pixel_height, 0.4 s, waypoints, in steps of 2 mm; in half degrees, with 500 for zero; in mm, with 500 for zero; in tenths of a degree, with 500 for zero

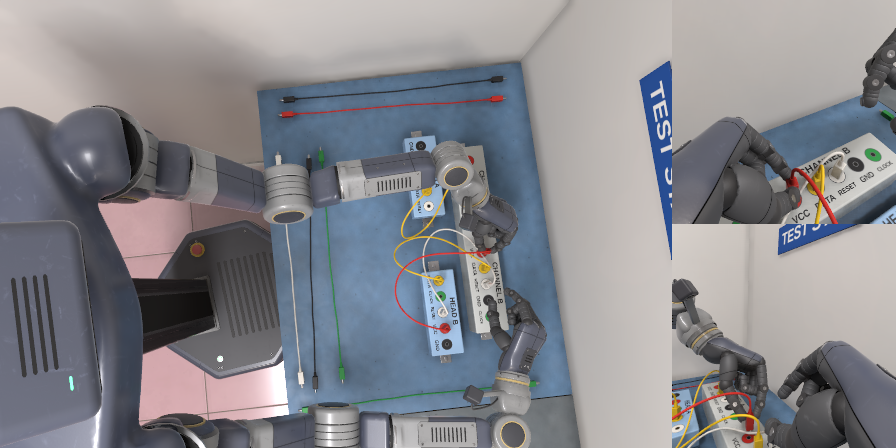R 314 1020 -34, -19 63 75, 61 -53 59, 11, tips 15 28 124, 15 66 125, 7 43 74, -10 40 66, -22 39 60. L 312 1089 70, -2 82 -57, -100 1 6, 0, tips 15 -36 124, 16 -57 125, 7 -45 63, -10 -43 56, -22 -42 51. Base. Camera 2012, 0 99 11, 100 0 0

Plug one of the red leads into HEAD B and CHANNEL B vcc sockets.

R500299496500500500501t501500500i500500500m500500500r500500500l500500500 L485248456500500500499t502487495i502513496r499501501l501500500 B500500500
